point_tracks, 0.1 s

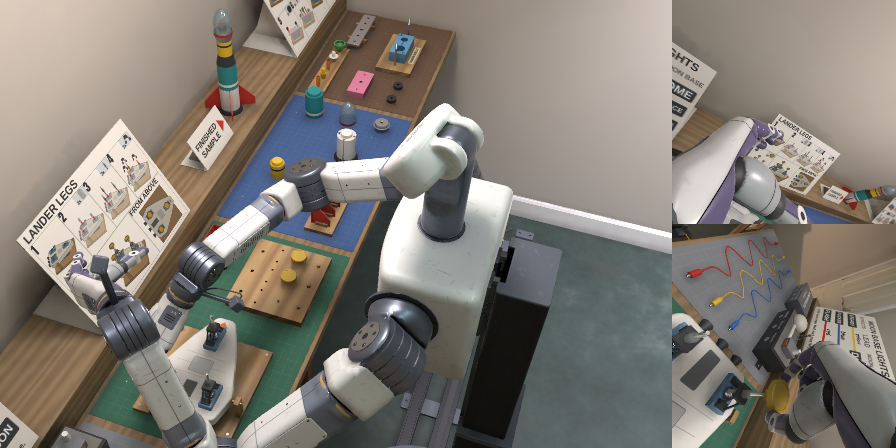R -369 260 1611, -44 51 73, -31 68 -66, 23, tips 15 20 124, 16 71 125, 7 45 63, -11 42 56, -22 41 51. L -383 55 1332, 13 -51 85, 97 -12 -22, 96, tips 15 12 123, 21 -106 124, 4 -106 125, -13 -107 122, -28 -104 102. Camera 2364, 1 -69 -72
0: (171.8, 325.1, 1.523)
1: (159.6, 341.4, 1.625)
2: (150.0, 357.9, 1.596)
3: (0.015, 0.020, 0.124)
4: (0.016, 0.071, 0.125)
5: (0.007, 0.045, 0.063)
6: (-0.011, 0.042, 0.056)
7: (-0.022, 0.041, 0.051)
10: (80.7, 297.3, 1.230)
11: (140.4, 251.5, 1.320)
12: (78.5, 259.2, 1.345)
13: (0.015, 0.012, 0.123)
14: (0.021, -0.106, 0.124)
15: (0.004, -0.106, 0.125)
16: (-0.013, -0.107, 0.122)
17: (-0.028, -0.104, 0.102)

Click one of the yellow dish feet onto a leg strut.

0: (172.4, 326.6, 1.526)
1: (158.5, 345.8, 1.623)
2: (152.4, 356.3, 1.605)
3: (0.016, 0.034, 0.121)
4: (0.017, 0.058, 0.122)
5: (0.007, 0.045, 0.062)
6: (-0.010, 0.042, 0.056)
7: (-0.021, 0.040, 0.052)
10: (80.7, 297.1, 1.231)
11: (140.5, 251.3, 1.320)
12: (78.6, 259.0, 1.345)
